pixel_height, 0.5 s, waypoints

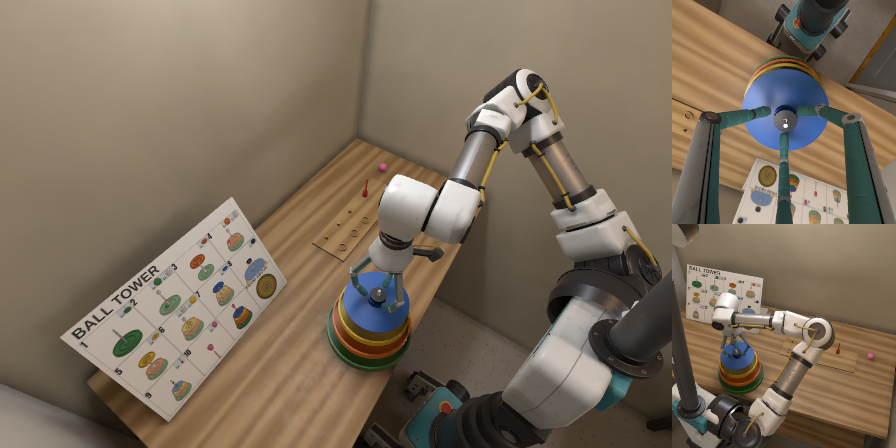R 129 671 373, 0 100 1, -60 1 -80, 46, tips 0 -29 199, 25 15 200, -25 15 200. Base. Camera 862, 4 76 65, 100 -5 0

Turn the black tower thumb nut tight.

R378292190501376498499t500500500i500500500m500500500 B500500500
